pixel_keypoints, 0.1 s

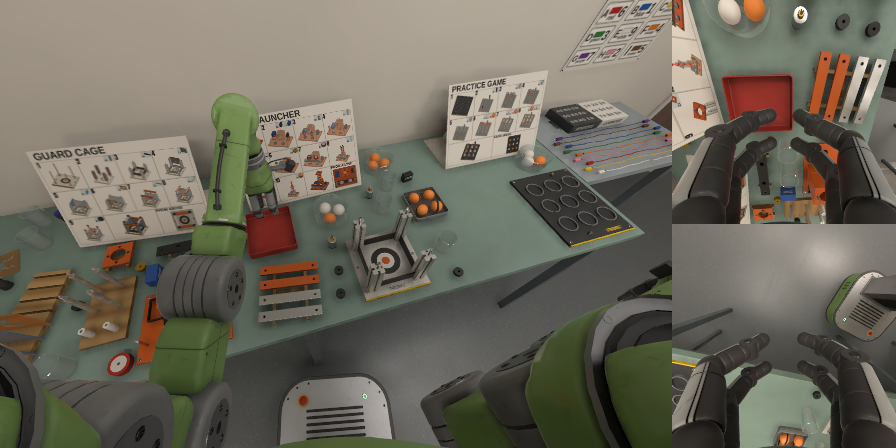R 598 179 529, 0 58 81, -85 43 -31, 29, tips 19 -23 146, 18 23 147, -18 23 147, -18 -23 147. L -179 -44 682, 2 61 79, 21 77 -60, 17, tips 19 17 146, 18 -16 146, -18 -16 146, -18 16 146. Base. Camera 725, 0 -58 -81

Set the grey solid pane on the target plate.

R853596500797619502783640498t499499501m500500500r500500501 L389425501405483505405471498t500500500m500500500r500501500 B500500500
